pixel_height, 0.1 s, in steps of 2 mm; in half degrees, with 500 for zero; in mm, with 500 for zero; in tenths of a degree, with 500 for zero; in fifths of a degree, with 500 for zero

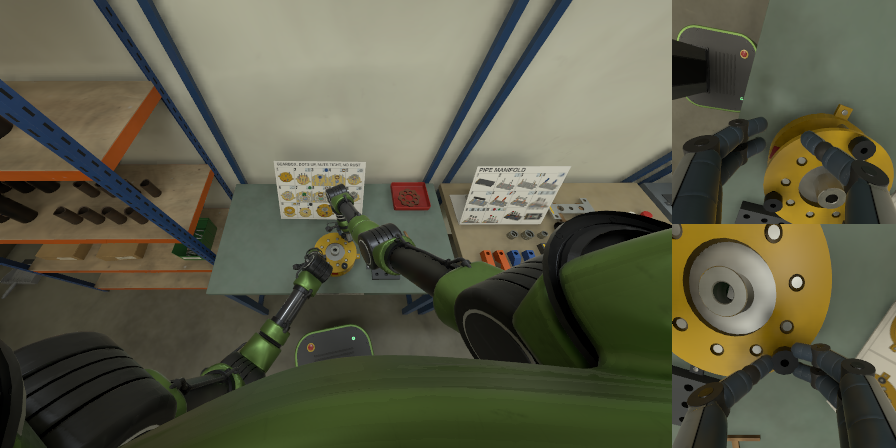R 38 921 467, 1 100 2, -46 -1 89, 16, tips 0 -18 144, 12 16 145, -12 15 145. L -77 909 298, 0 100 0, -26 0 97, 34, tips 0 26 145, 12 -25 147, -12 -26 146. Base. Head -11 60. Camera 1828, 0 87 50, 100 0 0

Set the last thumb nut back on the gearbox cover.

R343234454499581502485t500530484i500474486m500474487 L316269459500500500499t500500500i500500500m500501500 B500500500
